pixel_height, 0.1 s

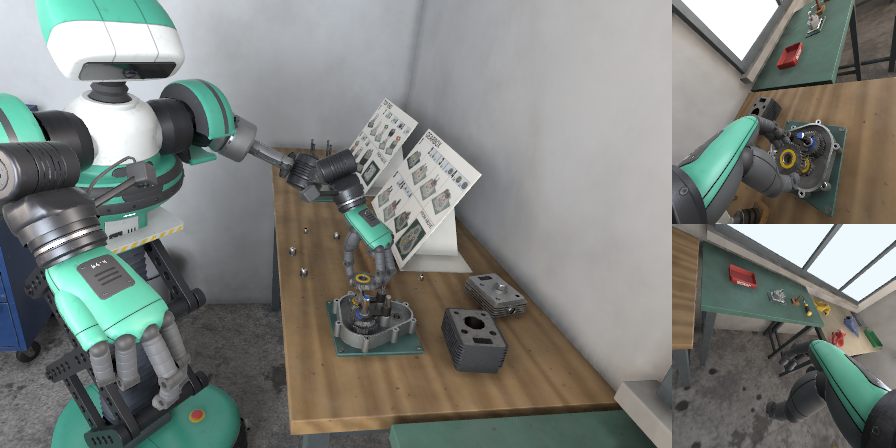R -164 351 345, 0 100 1, 86 1 -52, 58, tips 15 10 125, 24 83 125, 6 84 126, -10 40 66, -22 39 59. L 99 468 752, -2 100 -2, -81 0 59, 44, tips 15 -16 124, 24 -75 126, 6 -75 125, -10 -42 56, -22 -41 51. Base. Camera 574, 4 43 90, 100 -10 0

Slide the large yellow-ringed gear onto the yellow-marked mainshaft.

R141373223500500500501t500500500i500500500m500500500r500500500l500500500 L362280096500500500485t502479496i499511498m500511497r500500500l501501501 B500500500
